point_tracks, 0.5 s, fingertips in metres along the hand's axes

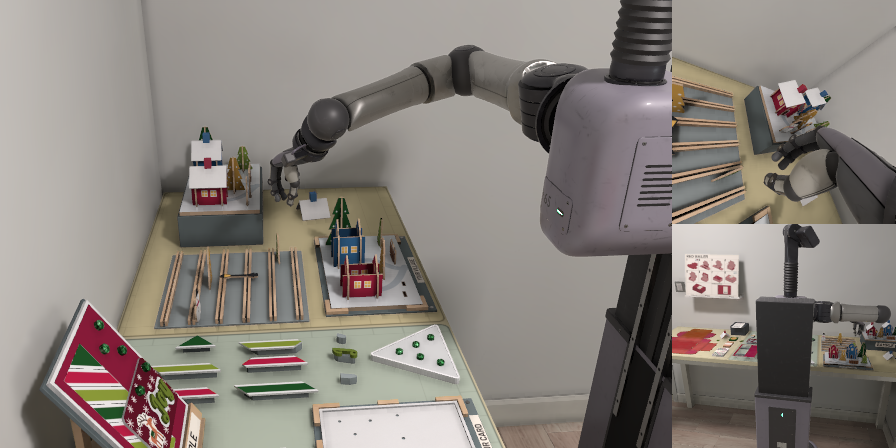R -95 -50 1239, -4 89 45, -67 -36 65, 14, tips 13 26 105, 20 53 105, 6 52 105, -9 34 55. Base. Camera 614, 1 -90 -43
0: (284.9, 135.7, 1.185)
1: (290.2, 199.5, 1.228)
2: (278.9, 193.5, 1.250)
3 thumb: (0.013, 0.026, 0.105)
4 index: (0.020, 0.053, 0.105)
5 middle: (0.006, 0.052, 0.105)
6 ring: (-0.009, 0.034, 0.055)
base: (0.000, 0.000, 0.000)

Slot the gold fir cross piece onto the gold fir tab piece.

0: (247.4, 148.0, 1.145)
1: (257.0, 212.6, 1.192)
2: (240.5, 208.9, 1.203)
6 ring: (-0.009, 0.034, 0.054)
